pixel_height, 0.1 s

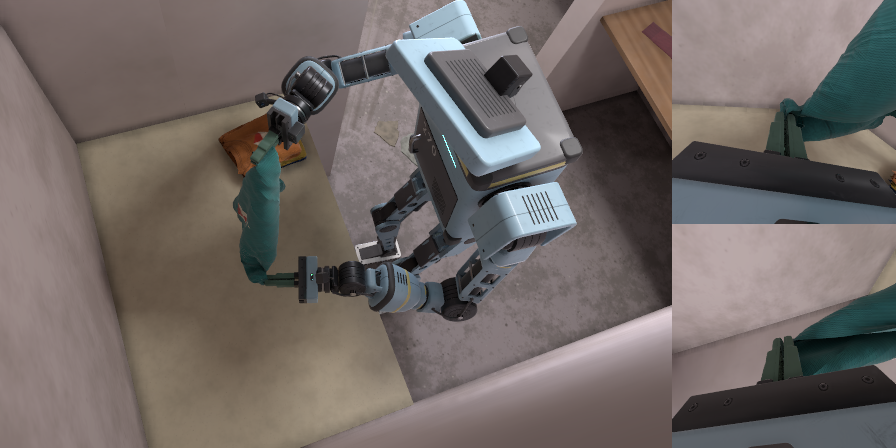R -46 1101 565, -53 2 -85, 7 100 -2, 3. L -14 1450 402, -100 9 -3, -3 0 100, 3. Base. Camera 1670, 10 93 36, 99 -11 0

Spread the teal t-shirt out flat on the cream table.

R258159573504493505502 L269276211500502500501 B500500500
